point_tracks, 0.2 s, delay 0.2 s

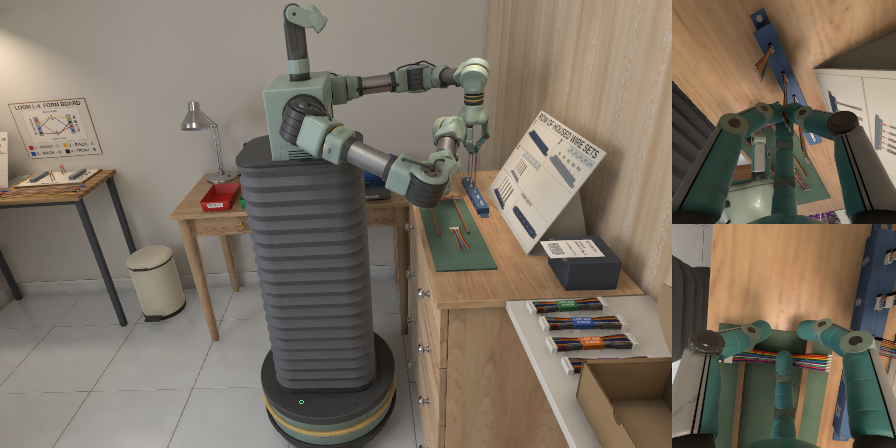R 345 -125 1497, 10 59 80, 92 25 -30, 30, tips 0 -23 147, 19 11 147, -20 12 146. L 444 -244 1496, 10 88 46, 99 -11 -1, 0, tips 0 10 146, 5 -3 146, -7 -3 146. Base. Camera 1588, -9 -89 -45
0: (444.2, 158.8, 1.400)
1: (433.2, 183.0, 1.504)
2: (448.3, 186.4, 1.489)
3: (0.000, -0.023, 0.147)
4: (0.019, 0.011, 0.147)
5: (-0.020, 0.012, 0.146)
10: (472.4, 111.7, 1.440)
11: (474.2, 147.9, 1.495)
12: (468.1, 148.6, 1.496)
13: (0.000, 0.010, 0.146)
14: (0.005, -0.003, 0.146)
15: (-0.007, -0.003, 0.146)
base: (0.000, 0.000, 0.000)

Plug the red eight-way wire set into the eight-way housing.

0: (444.1, 158.8, 1.400)
1: (433.2, 183.0, 1.504)
2: (448.3, 186.4, 1.489)
3: (0.000, -0.023, 0.146)
4: (0.020, 0.012, 0.147)
10: (472.2, 113.4, 1.443)
11: (474.0, 149.5, 1.499)
12: (467.9, 150.2, 1.499)
13: (-0.001, -0.007, 0.136)
14: (-0.003, 0.008, 0.139)
15: (0.005, 0.009, 0.136)
